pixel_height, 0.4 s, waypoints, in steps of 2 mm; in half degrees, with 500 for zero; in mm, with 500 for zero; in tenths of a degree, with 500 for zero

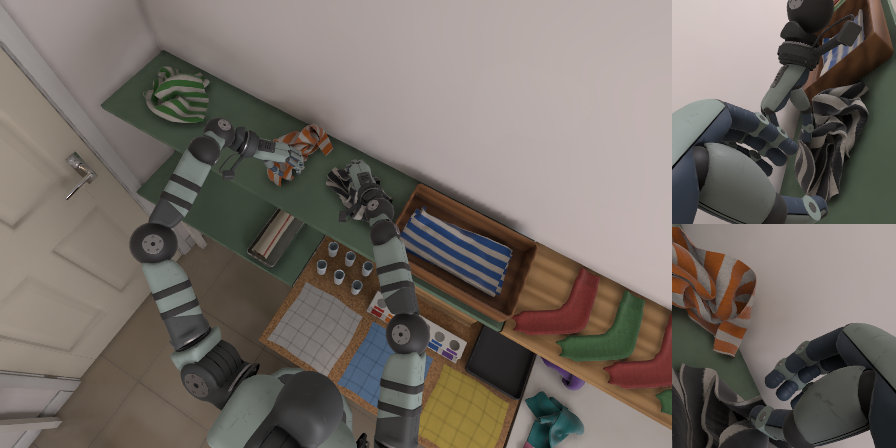R 98 929 583, -13 86 49, -22 -51 83, 15, tips 13 26 104, 18 53 105, 4 54 105, -11 54 102. L -73 862 550, 37 93 -1, -93 37 2, 37, tips 13 -15 105, 17 -64 106, 4 -65 105, -11 -65 102. Base. Camera 1431, 5 91 42, 100 -6 0

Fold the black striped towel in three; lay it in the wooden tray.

R350177244500500500501t500500500i500500500m500500500r500500500 L288170284500500500501t500500500i500500500m500500500r500500500 B500500500
